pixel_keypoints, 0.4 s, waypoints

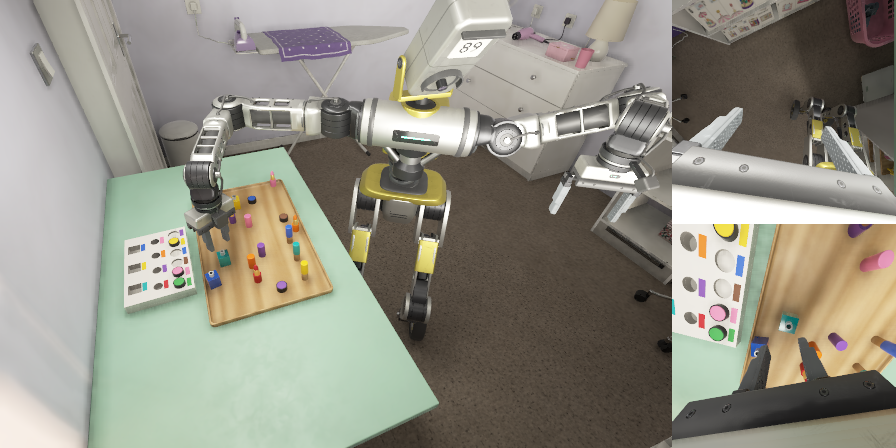R -309 45 942, -3 74 67, 60 -52 61, 39. L 536 -28 777, -3 74 67, -98 -15 13, 110. Base. Camera 781, 3 -74 -67

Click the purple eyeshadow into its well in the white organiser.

R416492461414556464431535465 L775409500 B500500500
